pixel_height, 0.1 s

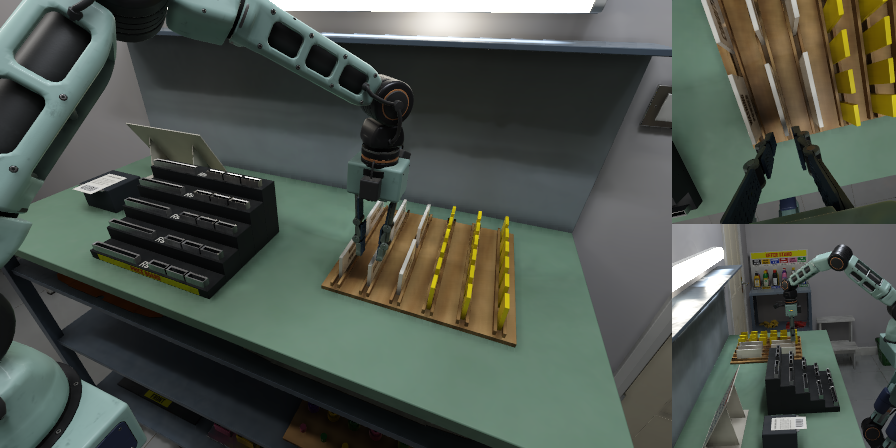R 72 398 548, -2 100 0, 92 1 -40, 30. Base. Camera 505, 0 53 85, 100 -1 0

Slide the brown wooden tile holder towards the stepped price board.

R371250099500499499500 B500500500
